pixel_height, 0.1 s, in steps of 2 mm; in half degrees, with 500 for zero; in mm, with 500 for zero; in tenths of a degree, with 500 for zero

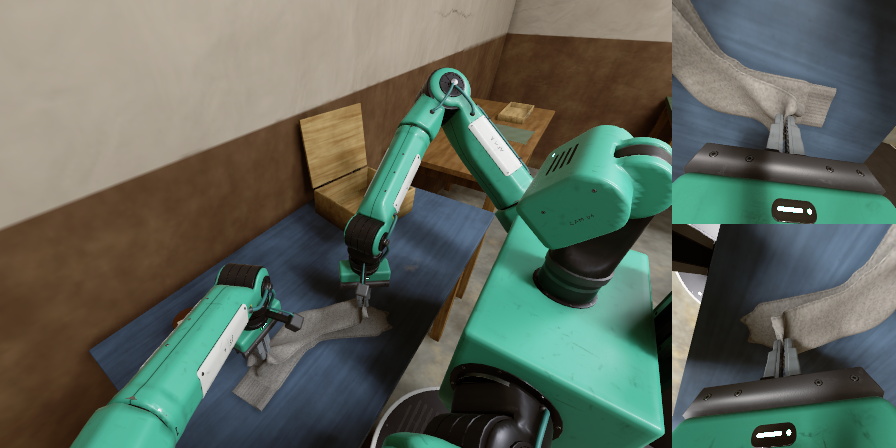R 58 607 486, 1 100 0, -100 1 -5, 4. L -162 609 358, 1 100 1, -49 1 -87, 5. Base. Camera 1473, -1 61 80, 100 1 0

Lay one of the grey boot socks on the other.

R362307423500500500501 L265357422500500500502 B500500500
